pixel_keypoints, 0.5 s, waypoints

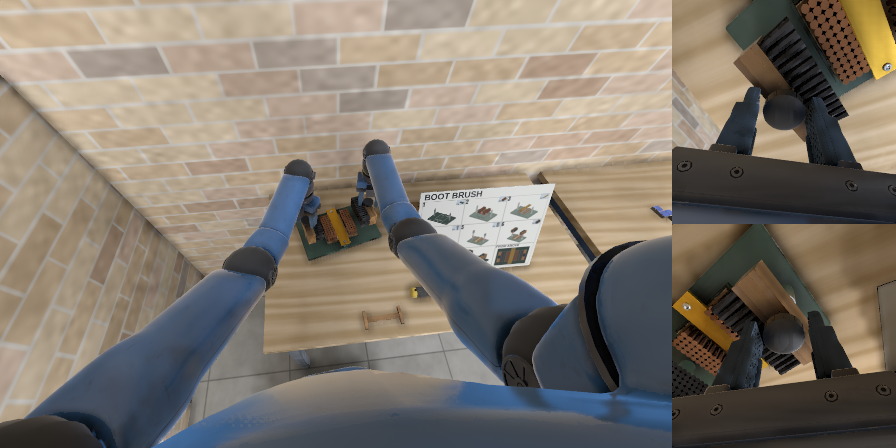R 116 -79 960, 0 56 83, 99 10 -6, 45. L -101 -13 916, 0 56 83, 89 37 -25, 45. Base. Head -11 56. Camera 879, 0 -56 -83

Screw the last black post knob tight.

R535430500528465499534467500 L466459500472495505467491495 B500500500 E500500
